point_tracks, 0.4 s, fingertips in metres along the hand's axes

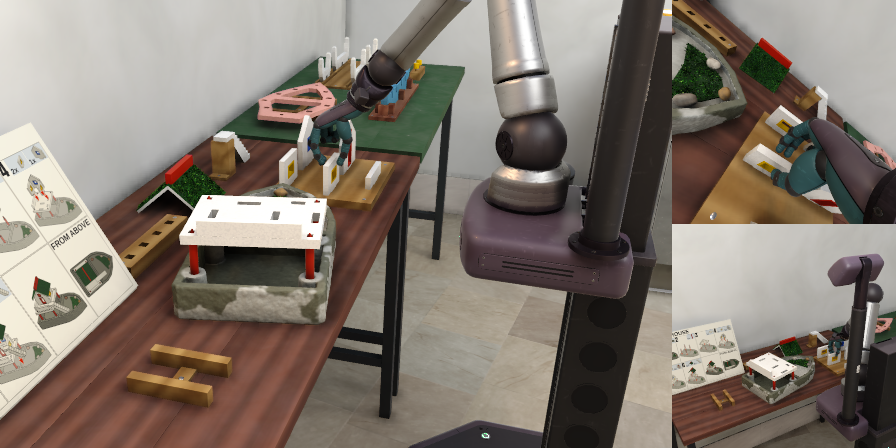R -11 -143 1577, -1 90 43, -96 -12 24, 24, tips 15 27 124, 24 66 125, 6 67 125, -10 40 66, -22 39 60. Camera 635, 1 -90 -43
0: (330.5, 104.4, 1.526)
1: (339.9, 158.9, 1.572)
2: (320.5, 156.8, 1.582)
3 thumb: (0.015, 0.027, 0.124)
4 index: (0.024, 0.066, 0.125)
5 middle: (0.006, 0.067, 0.125)
6 ring: (-0.010, 0.040, 0.066)
7 little: (-0.022, 0.039, 0.060)

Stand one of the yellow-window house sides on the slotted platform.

0: (330.6, 108.5, 1.530)
1: (338.1, 162.4, 1.577)
2: (322.4, 160.7, 1.585)
3 thumb: (0.015, 0.032, 0.123)
4 index: (0.023, 0.062, 0.125)
5 middle: (0.006, 0.062, 0.125)
6 ring: (-0.010, 0.040, 0.067)
7 little: (-0.021, 0.039, 0.060)
